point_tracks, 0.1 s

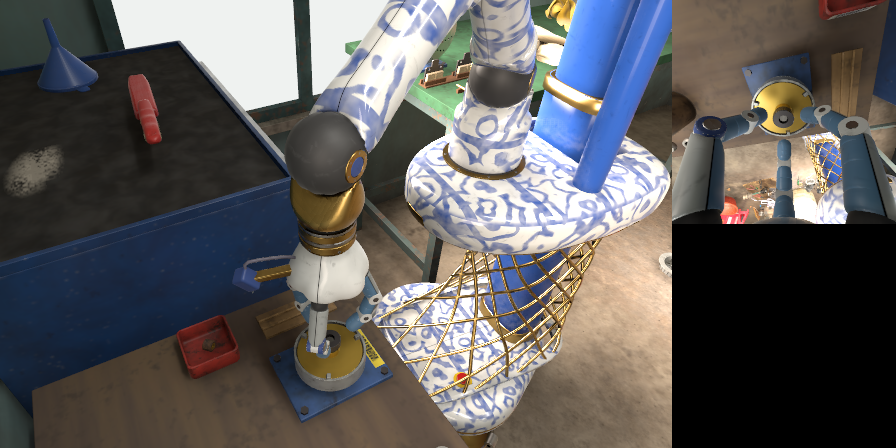R -8 129 592, 0 77 64, 23 -63 75, 44, tips 0 -30 146, 26 15 146, -25 15 146. Camera 1366, 0 -77 -64
0: (326.9, 257.1, 0.515)
1: (322.1, 347.6, 0.568)
2: (334.2, 307.1, 0.615)
3: (0.000, -0.030, 0.146)
4: (0.026, 0.015, 0.146)
5: (-0.025, 0.015, 0.146)

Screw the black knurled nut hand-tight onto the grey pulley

0: (326.0, 230.9, 0.490)
1: (321.1, 328.0, 0.543)
2: (333.9, 287.3, 0.591)
